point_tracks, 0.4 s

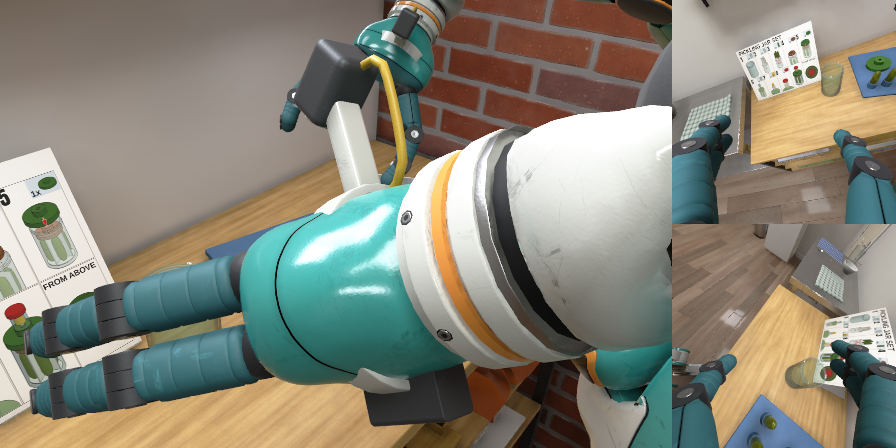R 5 -83 619, -51 85 -15, -86 -51 -1, 105, tips 0 -62 146, 12 60 147, -12 60 147. L -57 53 272, -64 29 71, 74 -2 67, 115, tips 0 66 148, 12 -67 149, -12 -67 149. Base. Camera 609, 2 -85 -53
0: (396.3, 51.3, 0.637)
1: (391.3, 174.2, 0.619)
2: (289.0, 113.0, 0.618)
3: (0.000, -0.062, 0.146)
4: (0.012, 0.060, 0.147)
5: (-0.012, 0.060, 0.147)
10: (396.8, 282.3, 0.187)
11: (322.0, 320.3, 0.318)
12: (55.5, 364.4, 0.227)
13: (0.000, 0.066, 0.148)
14: (0.012, -0.067, 0.149)
15: (-0.012, -0.067, 0.149)
base: (0.000, 0.000, 0.000)

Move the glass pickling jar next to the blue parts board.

0: (396.2, 51.0, 0.725)
1: (391.4, 157.2, 0.742)
2: (322.2, 124.9, 0.716)
3: (0.000, -0.051, 0.146)
4: (0.012, 0.042, 0.147)
5: (-0.012, 0.042, 0.147)
10: (245.0, 303.0, 0.277)
11: (241.3, 309.2, 0.414)
12: (12.7, 368.3, 0.315)
13: (0.000, 0.073, 0.145)
14: (0.012, -0.071, 0.147)
15: (-0.012, -0.071, 0.147)
